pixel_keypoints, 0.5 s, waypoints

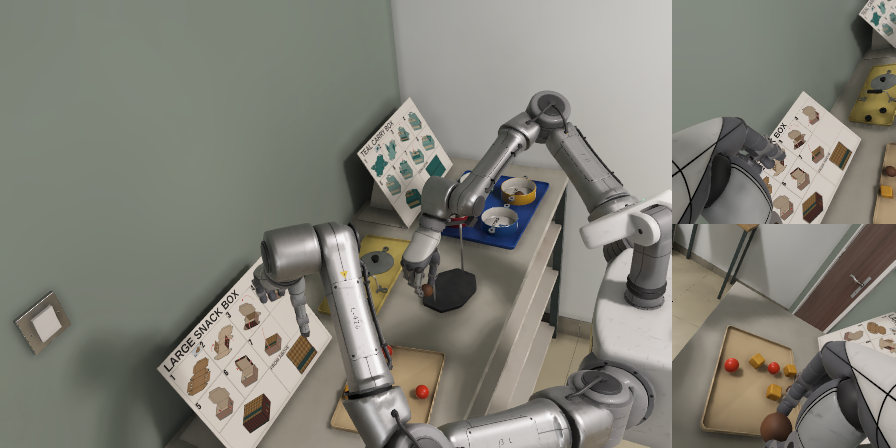R 217 155 1505, 15 81 56, -68 50 -54, 14, tips 15 28 134, 17 70 135, 7 47 75, -10 45 66. L -80 154 1118, 16 81 57, 52 42 -74, 104, tips 9 10 133, 25 -112 135, 7 -113 135, -11 -113 131. Base. Camera 1995, -15 -81 -56

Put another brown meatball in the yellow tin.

R588463532595519527589524535t500504499i500497499m500500501r500500501 L442549500472653500440600500 B500500500
